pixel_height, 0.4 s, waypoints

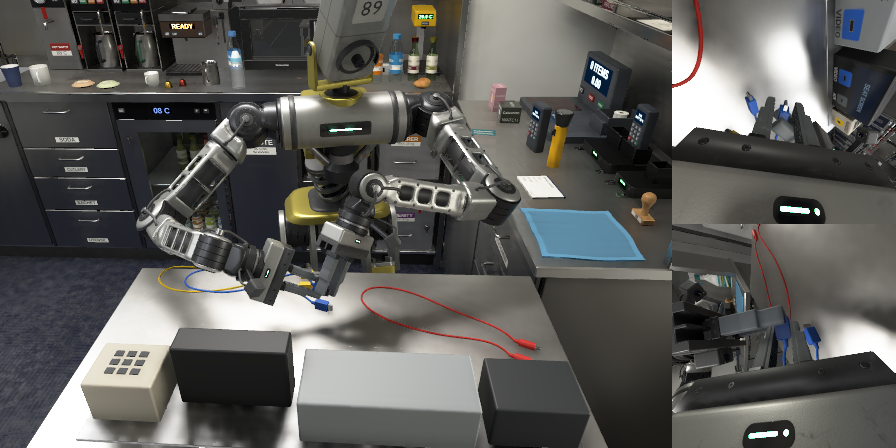R -45 604 770, 88 47 11, -38 82 -43, 19. L -26 601 760, -38 82 -42, -55 -57 -61, 26. Base. Camera 676, -1 52 86, 100 1 0

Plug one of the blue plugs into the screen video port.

R316286072500500500481 L350258125 B500500500
